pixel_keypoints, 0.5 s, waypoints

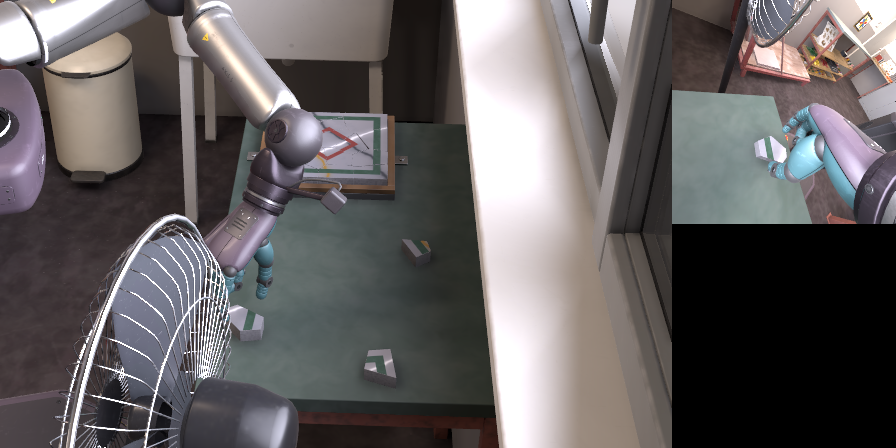R -127 106 1519, -2 81 59, -68 42 -60, 35, tips 15 12 124, 15 81 125, 6 43 74, -10 40 66, -22 39 59. Base. Camera 1052, 1 -80 -60

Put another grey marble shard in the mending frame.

R406530510422621509394645511t500502500i500497500m500500501r500500501l500500500 B500500500
